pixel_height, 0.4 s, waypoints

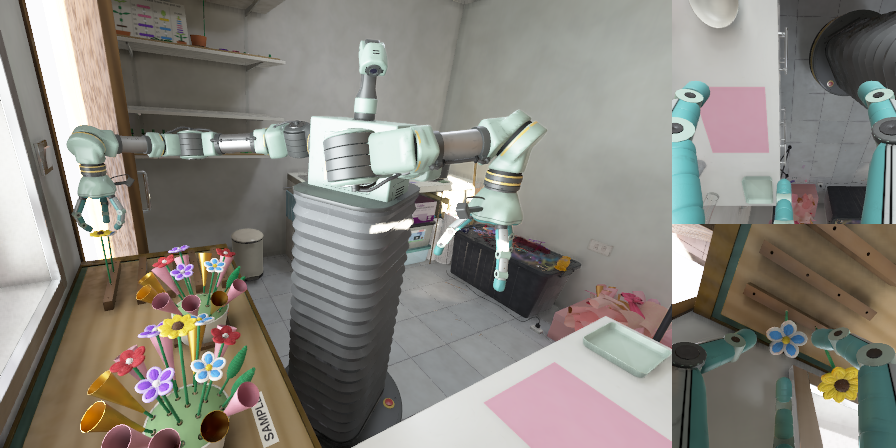R -668 387 872, 0 100 0, 46 0 -89, 60, tips 0 -38 146, 33 19 147, -33 19 146. L 310 266 550, 0 100 0, -85 0 52, 142, tips 0 82 147, 71 -41 147, -71 -41 147. Base. Camera 591, 3 36 93, 100 -8 0

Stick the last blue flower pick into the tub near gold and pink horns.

R106230178500497500499t500501500i500500500m500499500 L479260325 B500500500
